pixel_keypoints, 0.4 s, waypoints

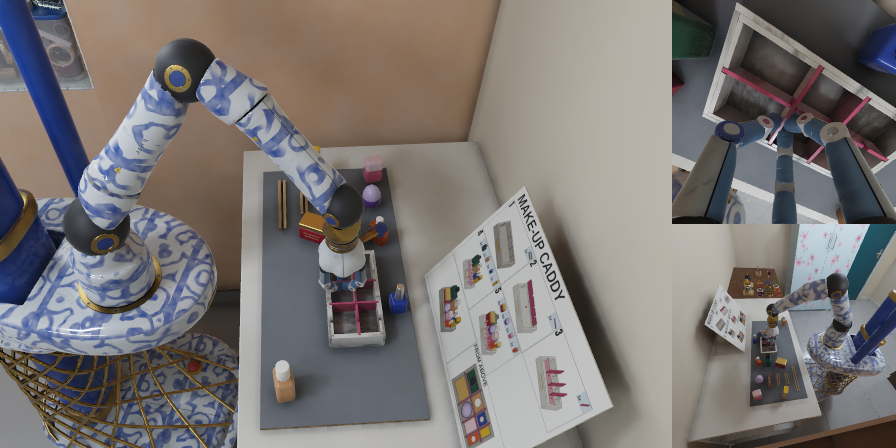R 11 118 1227, 1 59 81, 6 81 -59, 1, tips 0 -11 147, 7 4 145, -5 4 146. Base. Camera 1049, 2 -65 -76

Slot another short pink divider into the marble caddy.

R505534493504574496505594492t500494499i504502500m495503500 B500499500
